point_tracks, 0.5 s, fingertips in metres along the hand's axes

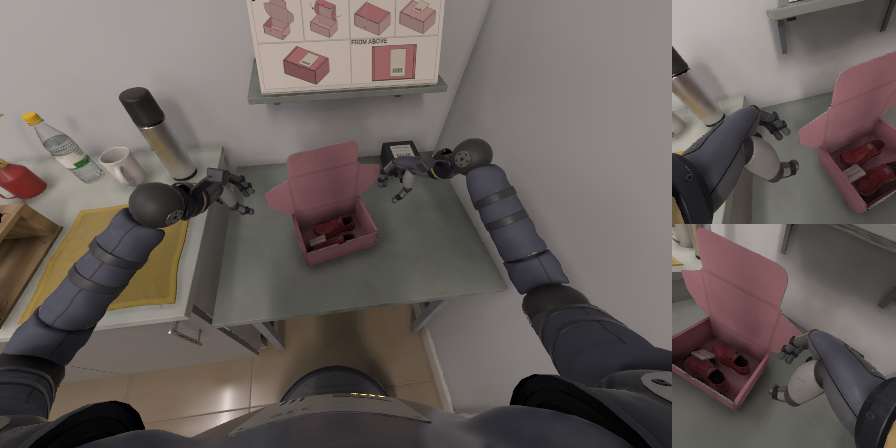R 144 -90 679, -34 62 71, -45 -77 45, 42, tips 15 18 125, 23 75 126, 6 75 125, -10 40 66, -22 39 59. L -213 -56 610, 43 35 83, 24 84 -48, 41, tips 15 -18 125, 24 -75 125, 6 -75 126, -10 -40 66, -21 -39 59. Base. Head -3 54. Camera 672, 0 -59 -81
0: (413.3, 153.4, 0.594)
1: (394.9, 197.8, 0.665)
2: (382.3, 181.7, 0.693)
3 thumb: (0.015, 0.018, 0.125)
4 index: (0.023, 0.075, 0.126)
5 middle: (0.006, 0.075, 0.125)
6 ring: (-0.010, 0.040, 0.066)
7 little: (-0.022, 0.039, 0.059)
10: (204.5, 174.6, 0.511)
11: (248.2, 210.1, 0.596)
12: (246.3, 189.9, 0.625)
13 thumb: (0.015, -0.018, 0.125)
14 index: (0.024, -0.075, 0.125)
15 middle: (0.006, -0.075, 0.126)
16 ring: (-0.010, -0.040, 0.066)
17 little: (-0.021, -0.039, 0.059)
base: (0.000, 0.000, 0.000)
head: (-0.053, 0.943)

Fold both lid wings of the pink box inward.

0: (422.3, 122.8, 0.610)
1: (393.1, 167.0, 0.663)
2: (384.3, 152.1, 0.697)
3 thumb: (0.015, 0.019, 0.125)
7 little: (-0.021, 0.039, 0.060)
10: (206.7, 164.8, 0.519)
11: (256.3, 195.8, 0.598)
12: (250.5, 179.2, 0.631)
16 ring: (-0.010, -0.040, 0.065)
head: (-0.054, 0.943)
